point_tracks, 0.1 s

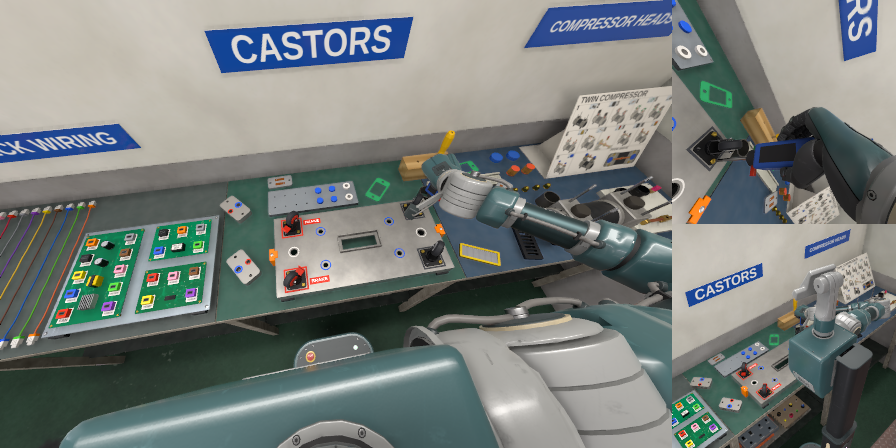R 281 -120 632, 44 12 89, -33 -90 28, 33, tips -2 21 122, 22 66 124, 5 72 125, -11 78 121, -26 86 109. Base. Head -10 60. Camera 717, 0 -49 -87
0: (432.3, 166.0, 0.525)
1: (438.9, 188.7, 0.624)
2: (430.3, 172.7, 0.639)
3: (-0.002, 0.021, 0.122)
4: (0.022, 0.066, 0.124)
5: (0.005, 0.072, 0.125)
6: (-0.011, 0.078, 0.121)
7: (-0.026, 0.086, 0.109)
base: (0.000, 0.000, 0.000)
head: (-0.175, 1.046)

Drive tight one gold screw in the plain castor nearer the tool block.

0: (433.0, 165.9, 0.526)
1: (438.4, 186.3, 0.627)
2: (432.1, 174.7, 0.638)
3: (0.006, 0.063, 0.106)
4: (0.020, 0.048, 0.118)
5: (0.005, 0.058, 0.121)
6: (-0.011, 0.073, 0.121)
7: (-0.026, 0.082, 0.110)
head: (-0.173, 1.045)
